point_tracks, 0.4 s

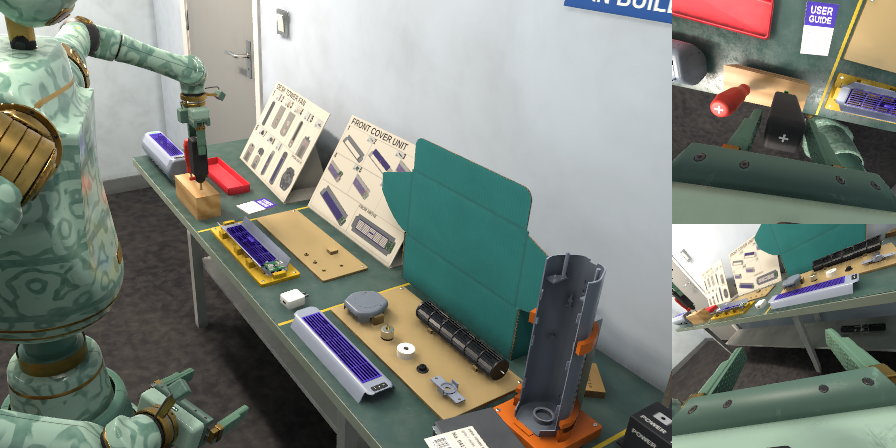R -205 286 1078, 47 -14 87, 83 42 -37, 110. L -387 -216 1797, -2 89 45, 51 39 -77, 59. Base. Camera 814, 2 -90 -44
0: (162.3, 423.1, 0.974)
1: (183.9, 373.6, 1.103)
2: (242.4, 414.0, 1.054)
10: (193.1, 103.8, 1.744)
11: (201.5, 150.1, 1.767)
12: (191.8, 141.5, 1.828)
base: (0.000, 0.000, 0.000)

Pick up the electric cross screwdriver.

0: (162.3, 423.2, 0.974)
1: (183.9, 373.6, 1.102)
2: (242.4, 414.1, 1.054)
10: (193.7, 113.9, 1.755)
11: (202.1, 159.8, 1.779)
12: (192.4, 150.9, 1.840)
